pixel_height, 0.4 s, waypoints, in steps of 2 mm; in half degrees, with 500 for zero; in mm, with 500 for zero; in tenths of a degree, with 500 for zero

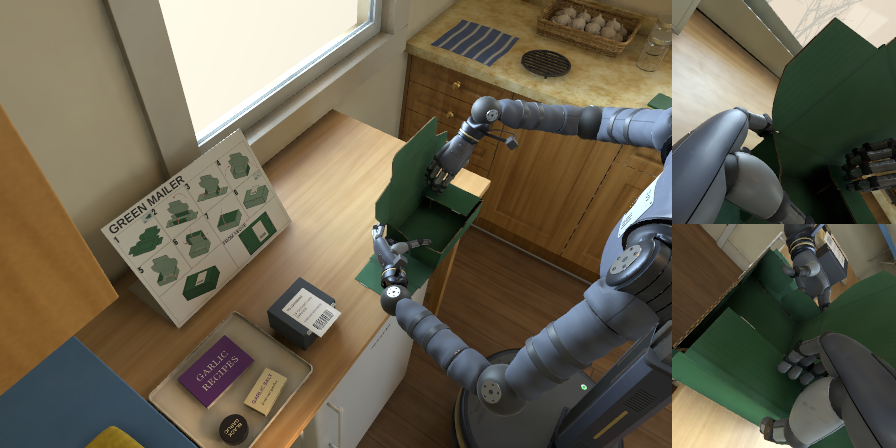R 305 979 993, -13 98 14, -64 3 -77, 53, tips 15 13 124, 21 81 126, 4 81 125, -13 82 122, -28 84 109. L 176 1000 841, 61 7 79, 79 -2 -61, 96, tips 21 28 115, 21 -109 123, 4 -100 125, -10 -40 66, -23 -39 59. Base. Camera 1957, 0 76 65, 100 0 0

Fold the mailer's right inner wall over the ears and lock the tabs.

R444185481495501502503t500500500i503505501r500500500 L402230474501500502500t483501498i500500500m500500500r500500500l500500501 B500500500
